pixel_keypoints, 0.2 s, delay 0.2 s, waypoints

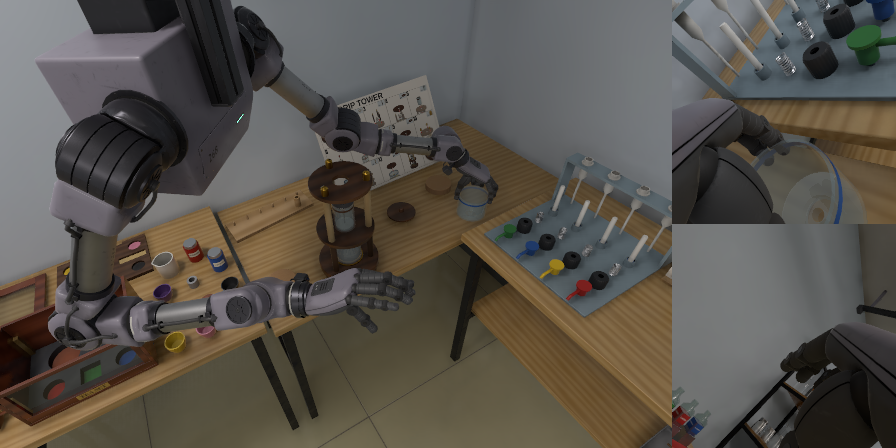R 91 145 688, 87 48 10, 45 -71 -55, 96, tips 15 -12 123, 26 105 124, 5 106 125, -16 106 122, -40 102 103. L 438 -85 1266, 9 72 69, -97 -8 21, 85, tips 14 3 124, 25 -96 125, 5 -97 125, -11 -40 62, -27 -37 55. Base. Camera 925, -10 -72 -69

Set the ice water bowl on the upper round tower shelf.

R492575498534651499570593498 L642407491621452491651454493t502468500i499519501m500517499r500499495l500499497 B500500500
